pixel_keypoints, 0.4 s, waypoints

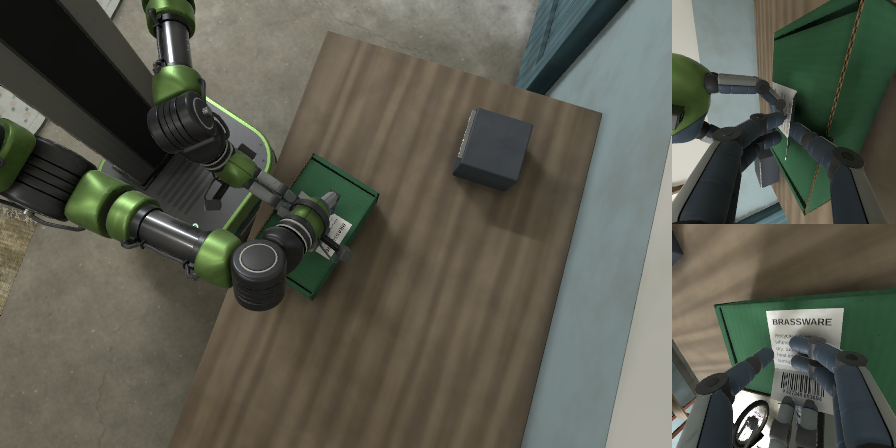R -21 -7 857, 21 -8 98, -51 85 17, 17, tips 0 -20 145, 12 14 145, -12 14 145. L -81 -28 852, 76 56 32, -35 -5 93, 6, tips 0 14 146, 12 -8 147, -12 -9 146. Base. Camera 929, -1 -21 -98

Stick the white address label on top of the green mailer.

R470502519495475514481510518t500501500i500515506m500515506 L390408502444469506449469495t500504499i500494499m500495501 B500500500
